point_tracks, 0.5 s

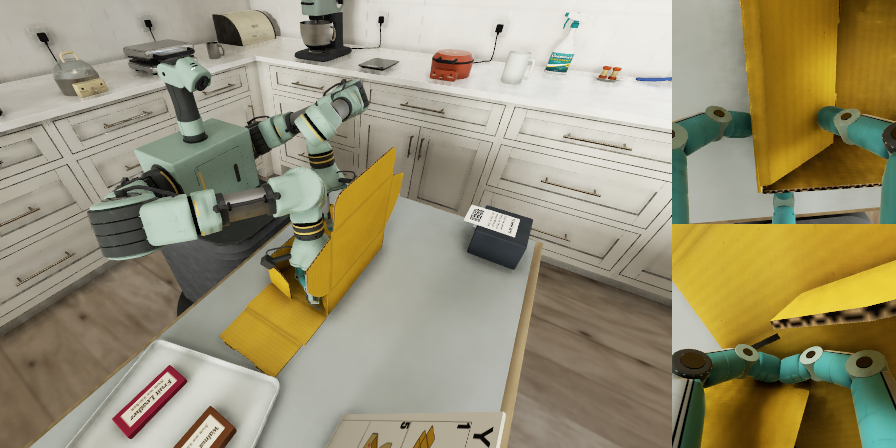R -37 156 653, 10 91 39, 13 -40 91, 0, tips 0 -9 130, 4 0 130, -10 3 132. L -8 -14 790, 15 85 50, -11 52 -85, 50, tips 0 37 144, 27 -16 139, -26 -15 137. Base. Camera 555, -1 -76 -64
0: (310.6, 246.4, 0.606)
1: (317.2, 298.7, 0.644)
2: (318.8, 292.9, 0.662)
3: (0.000, -0.009, 0.130)
4: (0.004, 0.000, 0.130)
5: (-0.010, 0.003, 0.132)
10: (323.9, 174.8, 0.730)
11: (330.2, 224.8, 0.760)
12: (333.4, 211.2, 0.820)
13: (0.000, 0.037, 0.144)
14: (0.027, -0.016, 0.139)
15: (-0.026, -0.015, 0.137)
base: (0.000, 0.000, 0.000)

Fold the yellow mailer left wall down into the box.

0: (310.7, 252.8, 0.614)
1: (316.6, 305.2, 0.648)
2: (318.9, 297.0, 0.674)
3: (0.000, 0.006, 0.120)
4: (-0.012, -0.008, 0.112)
5: (0.014, -0.008, 0.110)
10: (327.4, 177.3, 0.731)
11: (330.9, 225.5, 0.772)
12: (332.3, 213.3, 0.821)
13: (0.000, 0.031, 0.137)
14: (0.023, -0.013, 0.131)
15: (-0.022, -0.013, 0.130)
